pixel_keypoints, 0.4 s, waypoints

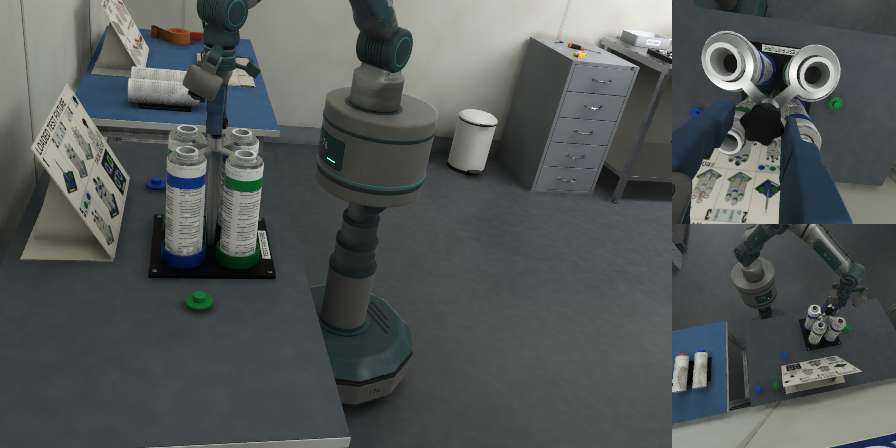R -259 -205 1363, -15 87 47, 3 48 -88, 59. Base. Camera 1584, 15 -87 -48

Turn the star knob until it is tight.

R393273509376347496403363521 B500500500
